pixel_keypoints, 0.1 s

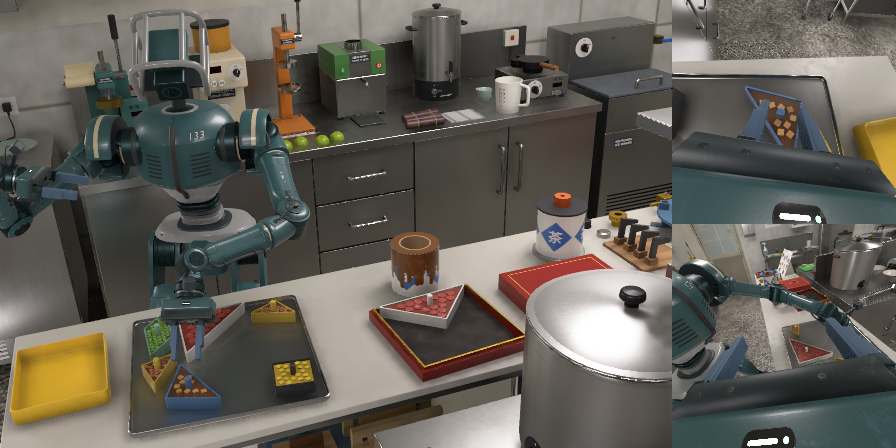R -602 -85 1715, 98 13 16, 11 33 -94, 110. L -320 280 1575, 2 92 -38, -100 4 5, 40. Base. Camera 1008, -6 -90 -43

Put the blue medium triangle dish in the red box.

R189434500 L354618502336699502363698502
